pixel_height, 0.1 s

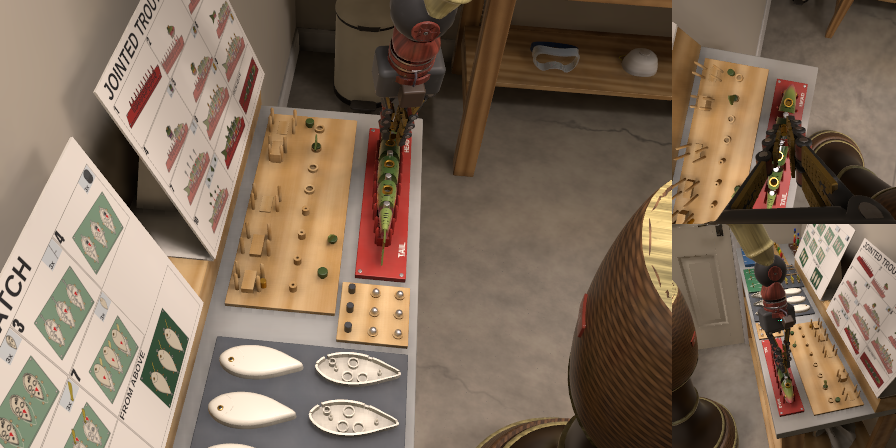R 109 743 843, -4 96 28, 99 0 13, 9. Base. Camera 852, 2 76 65, 100 -2 0

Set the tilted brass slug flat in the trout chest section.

R393124115489504500491 B500500500
